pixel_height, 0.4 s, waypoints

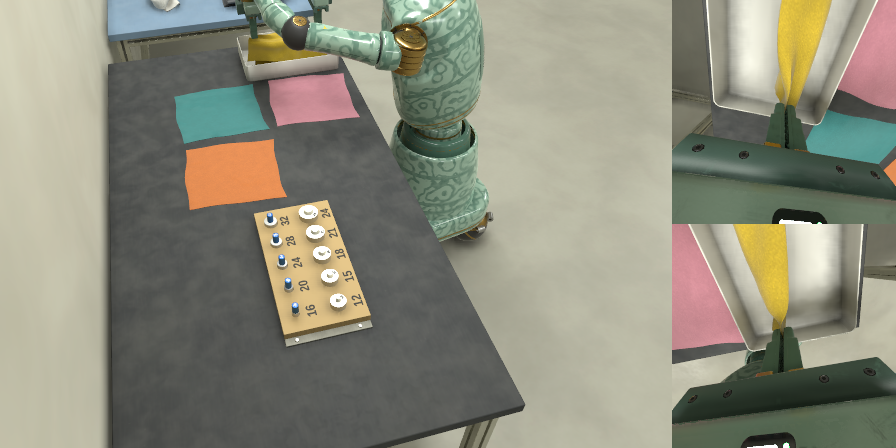R -58 956 1823, 0 100 0, -26 0 97, 3. L -262 953 1767, 0 100 1, 26 1 -97, 2. Base. Camera 1078, 0 72 69, 100 0 0

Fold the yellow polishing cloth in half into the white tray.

R320027134500499500498 L255035137499499500498 B500500500
